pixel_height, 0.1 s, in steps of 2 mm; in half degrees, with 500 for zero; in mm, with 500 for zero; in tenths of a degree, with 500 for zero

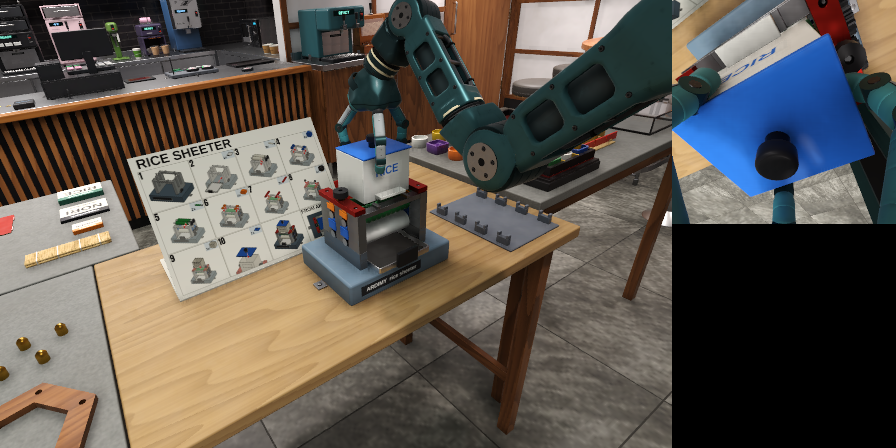R 57 268 747, 0 100 0, 89 0 -45, 97, tips 0 -61 153, 46 27 153, -49 28 152. Base. Camera 1311, -3 48 87, 100 7 0

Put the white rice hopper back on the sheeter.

R374156521500499500485t499515500i482488498m519481497 B500500500
